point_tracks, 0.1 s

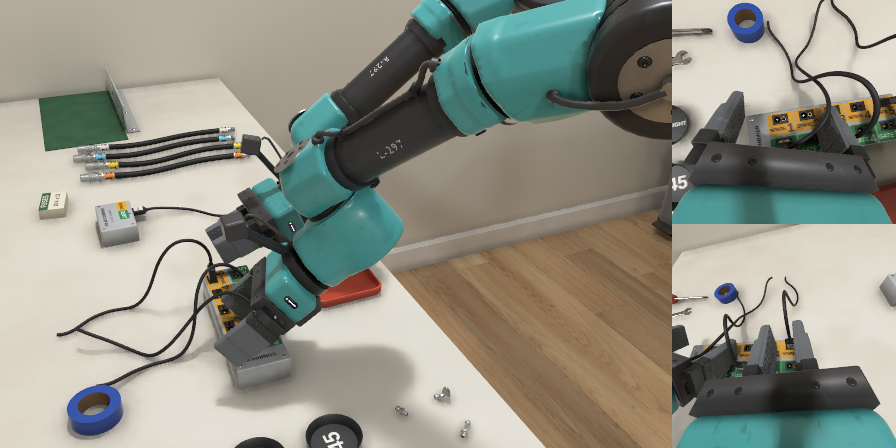R -151 25 878, -85 50 -17, -43 -46 78, 23. L -118 119 778, -75 62 22, -8 -41 91, 89. Camera 551, 1 -87 -50
0: (299.0, 197.0, 0.898)
1: (226.6, 249.7, 0.862)
2: (217.1, 234.1, 0.895)
10: (311.0, 261.8, 0.752)
11: (237.6, 299.9, 0.827)
12: (232.2, 351.0, 0.728)

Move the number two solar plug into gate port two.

0: (298.0, 200.6, 0.895)
1: (222.1, 249.8, 0.861)
2: (214.7, 234.0, 0.896)
10: (310.7, 271.5, 0.760)
11: (239.1, 311.0, 0.835)
12: (233.5, 361.0, 0.734)
